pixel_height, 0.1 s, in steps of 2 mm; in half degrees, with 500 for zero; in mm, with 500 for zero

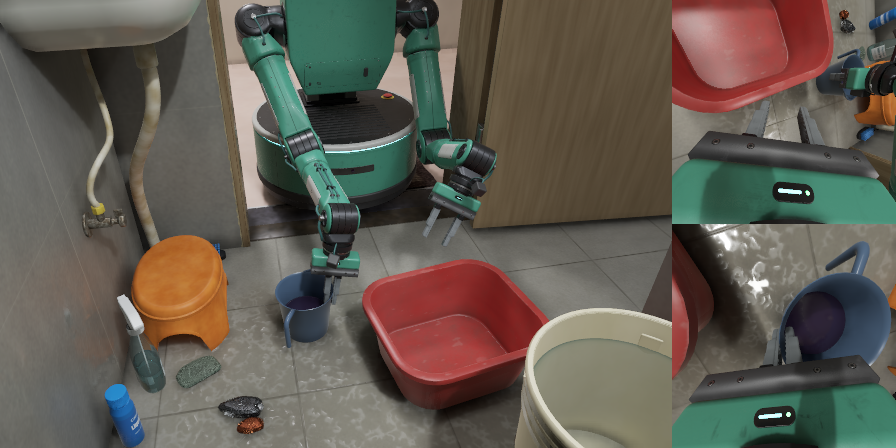R -30 850 938, -14 97 -21, -99 -15 -5, 6. L 228 732 1022, -45 80 -39, -89 -40 20, 42. Camera 950, -1 56 83, 100 2 0

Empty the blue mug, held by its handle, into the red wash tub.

R340293049500518498499 L435236109
